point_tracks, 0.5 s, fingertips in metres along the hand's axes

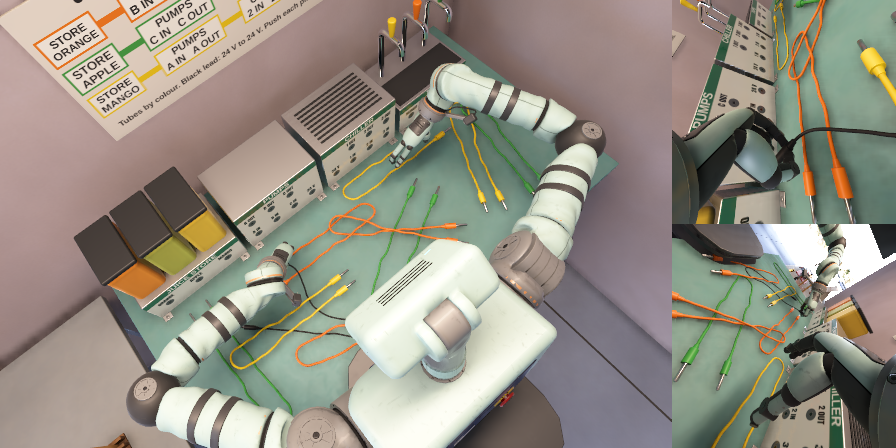R 185 -179 1097, 2 31 95, -77 62 -18, 81, tips 13 -10 103, 18 89 104, 3 90 105. L -136 95 1123, -19 29 94, -33 88 -34, 2, tips 14 -28 91, 16 -47 92, 5 -38 54. Base. Camera 1104, -10 -39 -92
0: (417.7, 125.2, 0.983)
1: (425.0, 138.6, 1.107)
2: (395.0, 162.5, 1.088)
3 thumb: (0.013, -0.010, 0.103)
4 index: (0.018, 0.089, 0.104)
5 middle: (0.003, 0.090, 0.105)
10: (285.1, 249.5, 1.010)
11: (279.5, 264.7, 1.119)
12: (282.7, 256.7, 1.126)
13 thumb: (0.014, -0.028, 0.091)
14 index: (0.016, -0.047, 0.092)
15 middle: (0.005, -0.038, 0.054)
base: (0.000, 0.000, 0.000)

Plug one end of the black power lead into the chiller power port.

10: (315.3, 213.8, 1.037)
11: (307.9, 228.1, 1.150)
12: (312.3, 222.0, 1.155)
13 thumb: (0.015, -0.036, 0.087)
14 index: (0.017, -0.039, 0.087)
